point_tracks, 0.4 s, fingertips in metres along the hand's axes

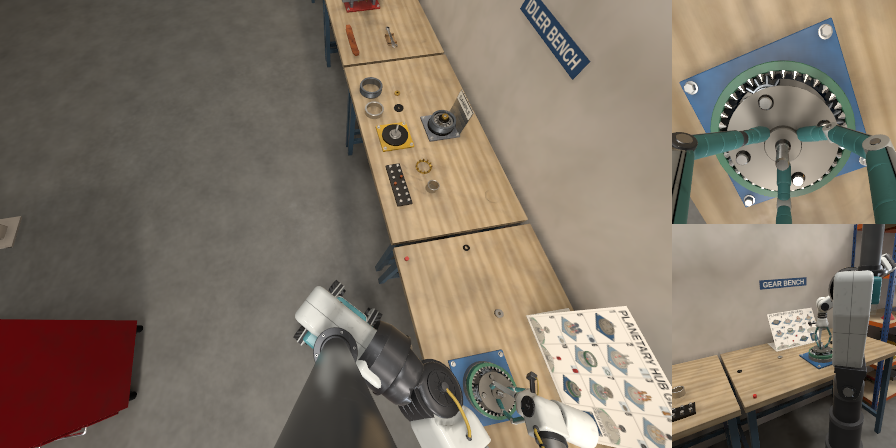R 574 594 878, 1 36 93, 75 61 -25, 33, tips 0 -23 199, 18 11 199, -21 12 199. Base. Camera 1123, -1 -37 -93
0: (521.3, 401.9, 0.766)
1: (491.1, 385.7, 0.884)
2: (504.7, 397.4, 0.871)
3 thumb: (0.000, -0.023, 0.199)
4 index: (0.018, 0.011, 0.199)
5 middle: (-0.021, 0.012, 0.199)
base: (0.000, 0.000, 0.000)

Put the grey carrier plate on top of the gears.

0: (523.2, 402.5, 0.757)
1: (492.1, 386.1, 0.876)
2: (506.7, 398.5, 0.862)
3 thumb: (0.000, -0.024, 0.199)
4 index: (0.020, 0.012, 0.199)
5 middle: (-0.022, 0.013, 0.199)
